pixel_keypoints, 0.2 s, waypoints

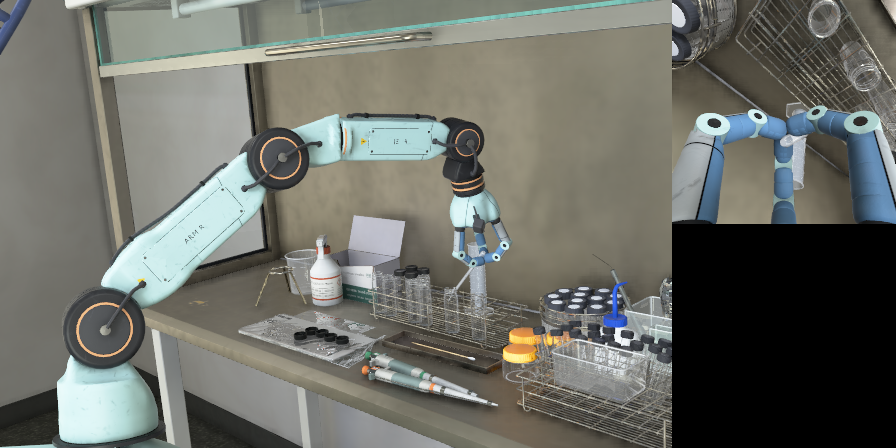R 287 73 1520, 27 90 35, -81 1 59, 4, tips 0 -6 131, 10 5 132, -11 5 131. Camera 536, -9 -98 -20

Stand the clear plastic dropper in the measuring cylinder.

R643433482661521484651520481t500500500i497499499m503499499
